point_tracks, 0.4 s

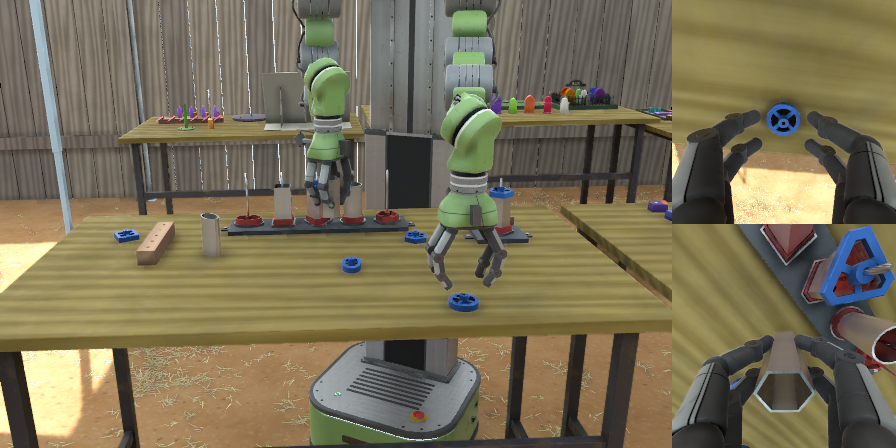R -14 -54 1404, 2 95 31, 59 -26 76, 20, tips 19 -18 146, 18 19 146, -18 18 146, -18 -17 146. L 218 88 1093, 2 95 30, 99 -6 11, 51, tips 19 33 146, 18 -34 146, -18 -34 147, -18 34 147. Base. Camera 478, -2 -95 -31
0: (327.4, 143.8, 1.366)
1: (322.9, 200.5, 1.388)
2: (333.9, 196.2, 1.419)
3: (0.019, -0.018, 0.146)
4: (0.018, 0.019, 0.146)
5: (-0.018, 0.018, 0.146)
6: (-0.018, -0.017, 0.146)
10: (466.5, 206.8, 1.057)
11: (483.7, 273.5, 1.097)
12: (443.2, 276.2, 1.089)
13: (0.019, 0.033, 0.146)
14: (0.018, -0.034, 0.146)
15: (-0.018, -0.034, 0.147)
16: (-0.018, 0.034, 0.147)
base: (0.000, 0.000, 0.000)

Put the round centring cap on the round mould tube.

0: (326.7, 143.6, 1.367)
1: (324.2, 199.5, 1.395)
2: (331.2, 196.8, 1.414)
3: (0.019, 0.003, 0.136)
4: (0.020, -0.013, 0.130)
5: (-0.016, -0.012, 0.131)
6: (-0.016, 0.013, 0.131)
10: (465.5, 206.1, 1.058)
11: (482.9, 272.8, 1.098)
12: (442.1, 275.5, 1.090)
13: (0.019, 0.034, 0.146)
14: (0.018, -0.034, 0.147)
16: (-0.018, 0.033, 0.147)
base: (0.000, 0.003, -0.009)
